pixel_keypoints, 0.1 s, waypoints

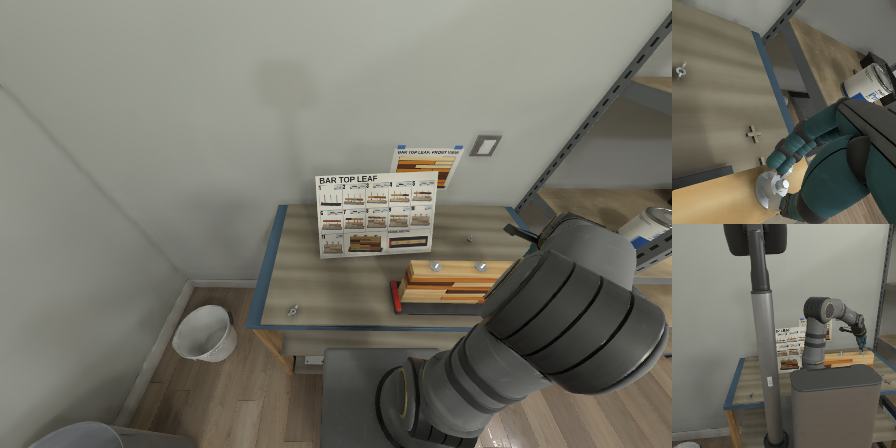R 494 93 581, 0 68 73, 81 -43 40, 11, tips -7 27 101, 17 49 104, 7 53 106. Base. Head 0 47. Camera 713, 0 -68 -73

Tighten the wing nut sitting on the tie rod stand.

R724507496688557499691549495t519500504i500503501m498499500 B500501500 E499500
